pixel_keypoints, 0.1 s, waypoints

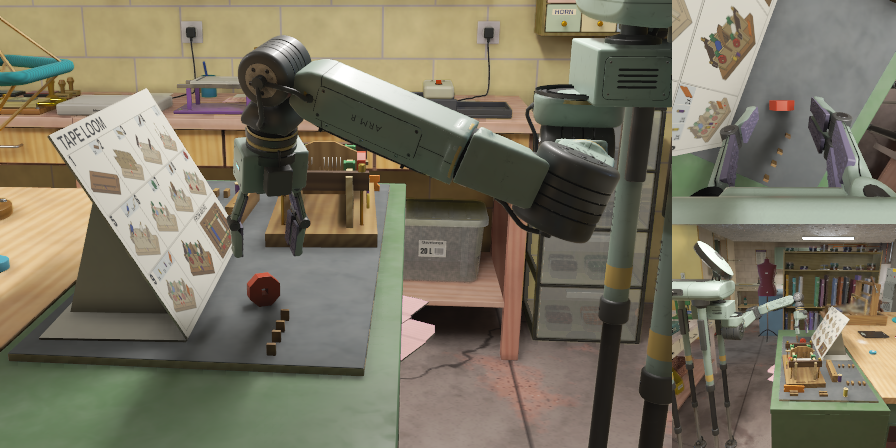R -94 23 1078, -9 83 56, 94 -11 32, 65. Base. Camera 1306, 0 -96 -29

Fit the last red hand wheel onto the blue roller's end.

R433422502398542501459532501 B499500500
